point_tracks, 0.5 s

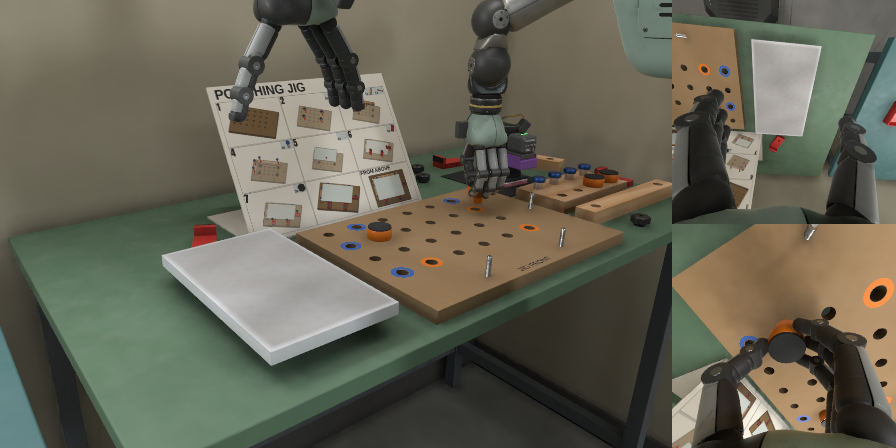R 284 -77 1140, 0 93 36, 29 35 -89, 37, tips 0 -25 144, 23 19 145, 0 30 147, -23 19 145. L -46 -143 666, 0 94 35, -80 21 -57, 126, tips 0 76 145, 23 -74 147, 0 -74 147, -23 -74 147. Base. Camera 405, 0 -93 -36
0: (482.7, 124.9, 1.096)
1: (469.9, 180.5, 1.165)
2: (484.6, 188.8, 1.114)
3: (0.000, -0.025, 0.144)
4: (0.023, 0.019, 0.145)
5: (0.000, 0.030, 0.147)
6: (-0.023, 0.019, 0.145)
10: (292.8, -10.6, 0.624)
11: (239.6, 106.3, 0.625)
12: (344.4, 95.1, 0.708)
13: (0.000, 0.076, 0.145)
14: (0.023, -0.074, 0.147)
15: (0.000, -0.074, 0.147)
16: (-0.023, -0.074, 0.147)
base: (0.000, 0.000, 0.000)

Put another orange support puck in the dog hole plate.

0: (481.0, 129.8, 1.100)
1: (470.4, 186.3, 1.162)
2: (481.3, 192.4, 1.124)
3: (0.000, -0.008, 0.138)
4: (0.023, 0.014, 0.143)
5: (0.000, 0.009, 0.141)
6: (-0.023, 0.015, 0.144)
10: (292.7, -10.5, 0.624)
11: (239.5, 106.4, 0.625)
12: (344.4, 95.1, 0.708)
